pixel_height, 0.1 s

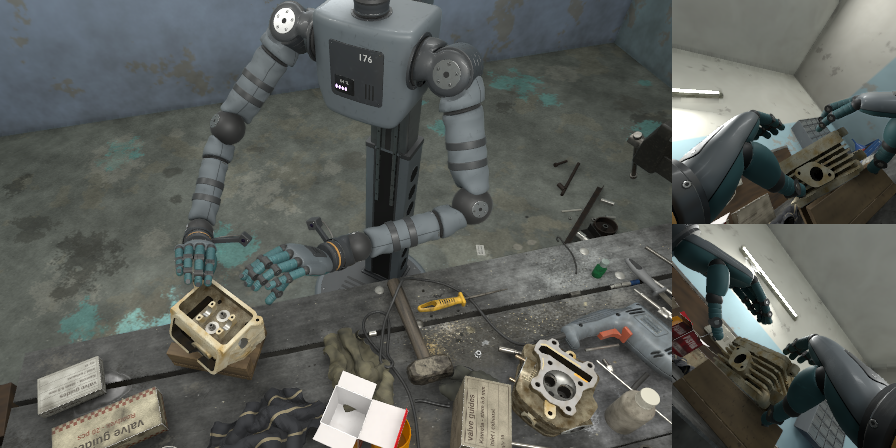R -277 720 463, 12 16 -98, 28 -95 -12, 94, tips 15 -11 123, 21 99 126, 4 98 126, -13 98 121, -27 98 105. L -165 690 449, -74 27 -61, 21 96 17, 90, tips 15 6 124, 21 -100 125, 4 -99 125, -12 -100 122, -28 -100 105. Camera 823, -3 76 65, 100 4 0

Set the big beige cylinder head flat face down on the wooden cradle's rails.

R203291102500500500497t500504501i500500500m500500500r500501501l500501500 L259287132t500500501i500500500m500499500r500500500l500500500
